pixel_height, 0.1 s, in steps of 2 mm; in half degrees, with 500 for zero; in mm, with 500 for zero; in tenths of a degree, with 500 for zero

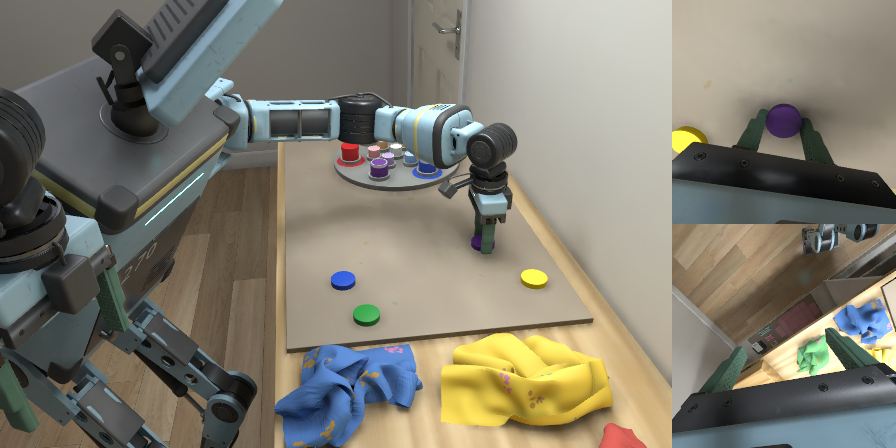R -254 359 366, 0 100 0, 32 0 95, 110. L 259 659 969, 0 100 0, -2 0 100, 46. Base. Camera 1484, -3 53 85, 100 6 0

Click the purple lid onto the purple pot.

R072362562 L482239412500500500463 B500500500
